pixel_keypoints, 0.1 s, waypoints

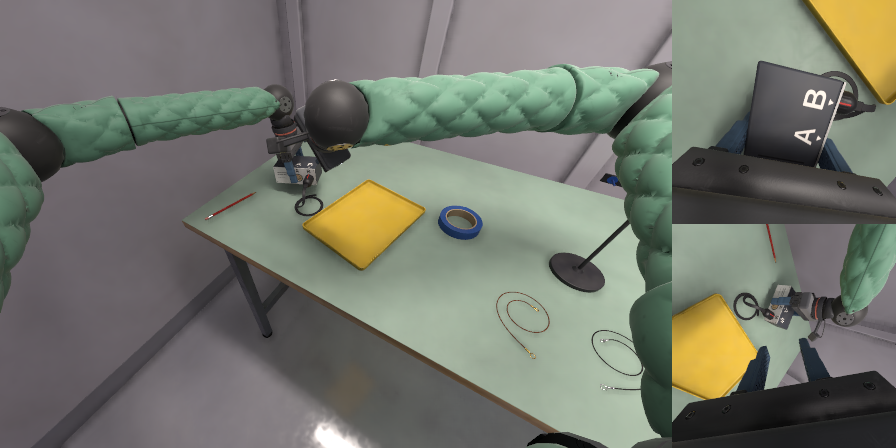R -45 -159 573, -22 -6 97, -51 -85 -17, 42. L -119 -164 852, 18 75 64, -20 66 -72, 75. Camera 1397, 0 -71 -70

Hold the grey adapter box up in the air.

R471368545472405537458366536 L442344465452413440466397440
